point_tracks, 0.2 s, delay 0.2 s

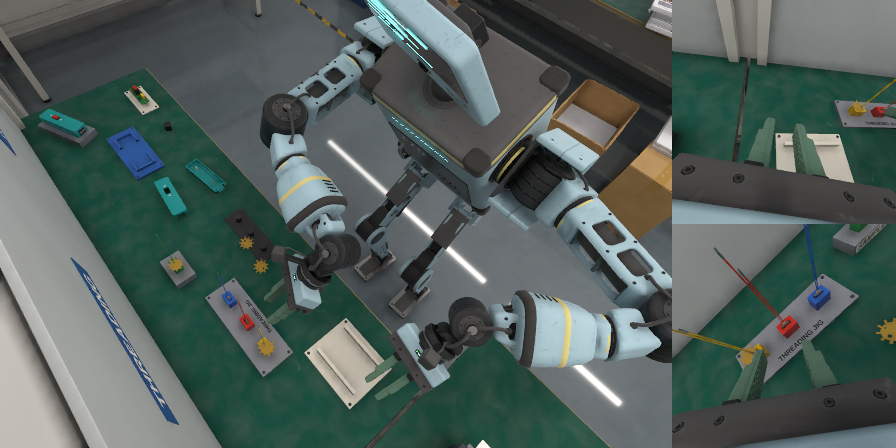R -136 180 857, -67 61 42, -22 -71 67, 45. L 76 298 741, -74 63 24, -50 -75 44, 24. Base. Camera 1702, 6 -53 -85
0: (307.4, 276.2, 0.806)
1: (273.0, 320.2, 0.835)
2: (269.5, 294.5, 0.878)
10: (428.0, 348.4, 0.713)
11: (370.0, 373.5, 0.751)
12: (382.7, 395.4, 0.731)
base: (0.000, 0.000, 0.000)

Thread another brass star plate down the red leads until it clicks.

0: (298.1, 270.1, 0.805)
1: (262.9, 306.5, 0.853)
2: (271.3, 283.2, 0.900)
10: (427.9, 348.3, 0.712)
11: (369.8, 373.5, 0.750)
12: (382.6, 395.4, 0.731)
